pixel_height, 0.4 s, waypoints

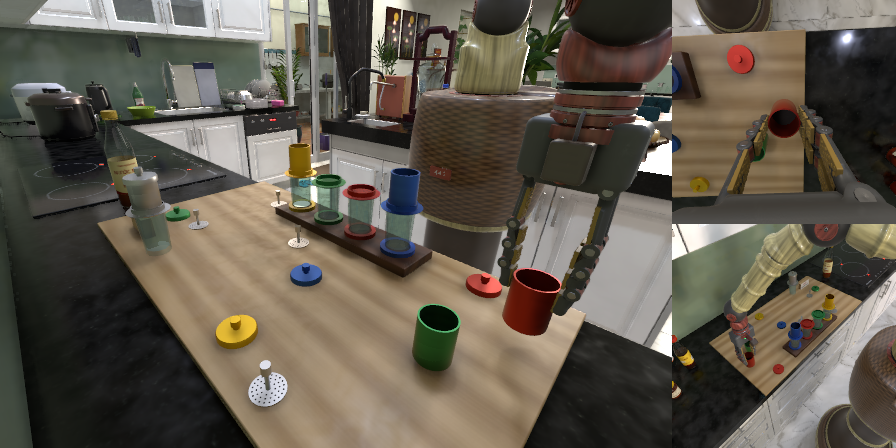R 235 218 311, 0 100 0, 70 0 -72, 47. Camera 341, 0 43 90, 100 -1 0

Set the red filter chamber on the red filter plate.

R415204185501500500491
